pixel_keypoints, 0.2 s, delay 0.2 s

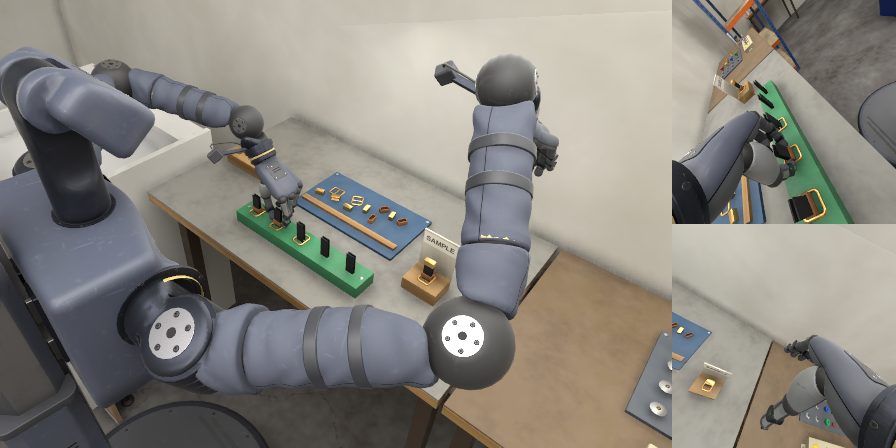R 265 -74 809, -3 75 66, 73 -43 53, 96, tips 15 -12 123, 21 106 124, 4 106 125, -13 107 122, -28 104 102. L -129 -12 1149, -3 75 66, -73 -47 49, 13, tips 16 -28 124, 15 -66 125, 7 -45 63, -10 -43 56, -22 -42 50. Base. Camera 802, 3 -75 -66

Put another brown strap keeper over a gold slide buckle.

L440424498436483499448495496t500502500i500498500m499502508r500502504l500502504 B500500500
